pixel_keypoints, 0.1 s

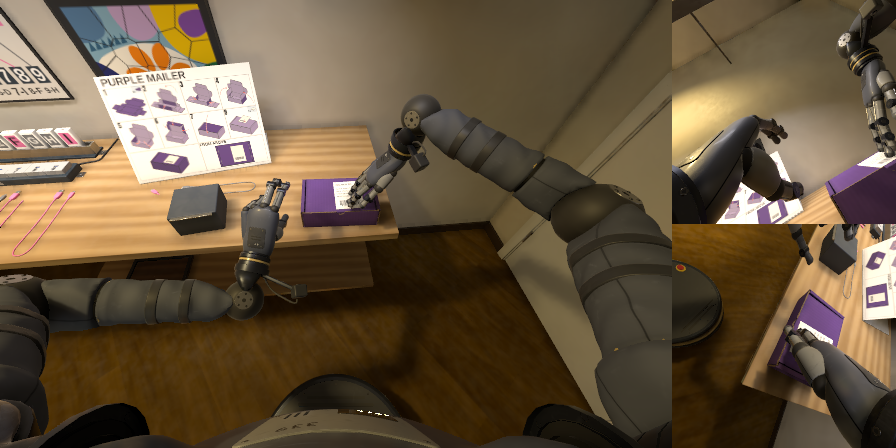R 136 -62 645, 38 58 72, -92 18 34, 28, tips 55 104 74, 27 143 96, 4 151 105, -18 145 98, -40 123 85. L -119 -48 572, 17 -55 82, -6 82 57, 70, tips 15 -4 125, 24 -90 125, 6 -89 125, -10 -40 66, -21 -39 59. Base. Head 0 52. Camera 1360, 0 -62 -79

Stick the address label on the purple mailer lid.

R537415516561462508541469513t500500500m500504494l500499499 L425512504448489500446442508t500500500i500500500m500500500r500500500l500500500 B500500500 E499500
